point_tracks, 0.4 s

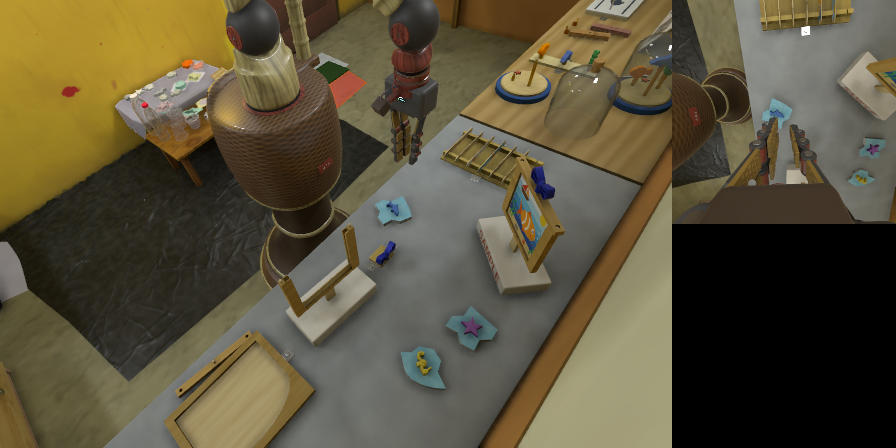R 159 -157 810, 12 60 79, 69 52 -50, 18. Base. Camera 1577, -13 -60 -79
0: (408.9, 105.7, 0.715)
1: (400.1, 148.5, 0.820)
2: (413.6, 155.7, 0.801)
base: (0.000, 0.000, 0.000)

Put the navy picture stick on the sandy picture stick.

0: (431.2, 96.3, 0.786)
1: (420.7, 136.7, 0.890)
2: (433.7, 143.0, 0.871)
